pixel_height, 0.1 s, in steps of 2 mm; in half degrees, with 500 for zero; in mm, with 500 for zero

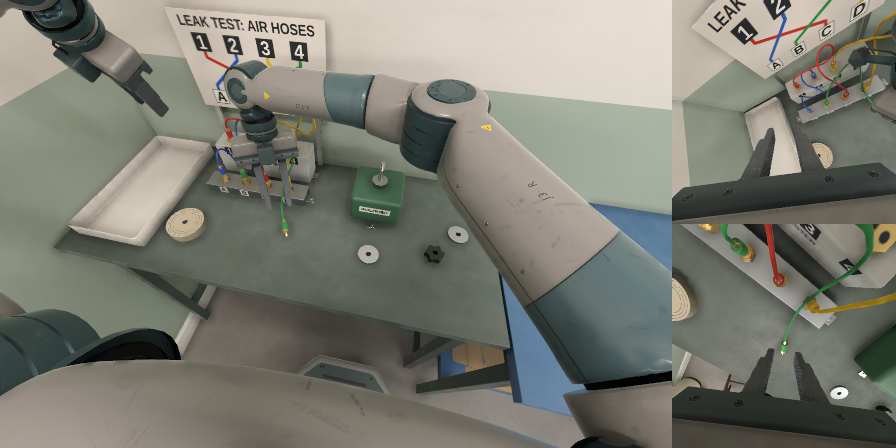R -140 486 411, 5 97 -24, 96 1 27, 37. L -364 275 487, -14 86 48, 85 36 -40, 34. Camera 1396, 0 82 58, 100 0 0

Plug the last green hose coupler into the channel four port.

R279204450494501497500 L150101560
